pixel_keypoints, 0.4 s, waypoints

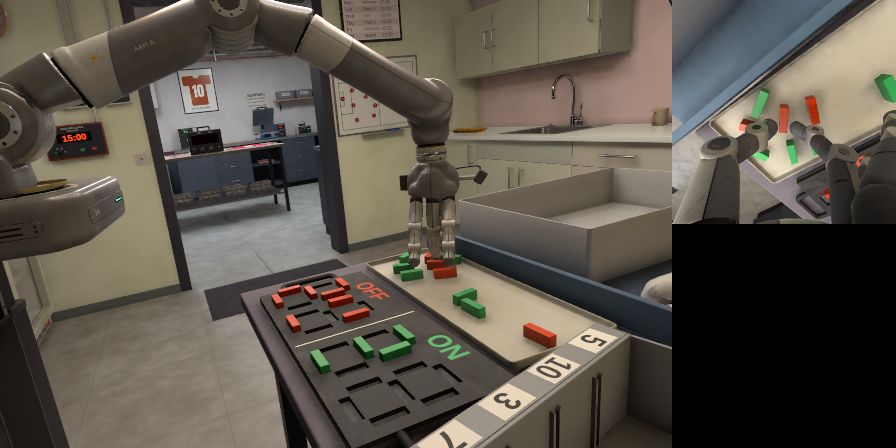R 206 46 888, 10 97 21, -29 23 -93, 15, tips 0 -21 176, 30 125 157, 0 18 178, -30 123 159. Camera 337, -11 -96 -24

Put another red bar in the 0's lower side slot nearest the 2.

R597461506601543509598552503t500502500i500500500m500499500r500502498
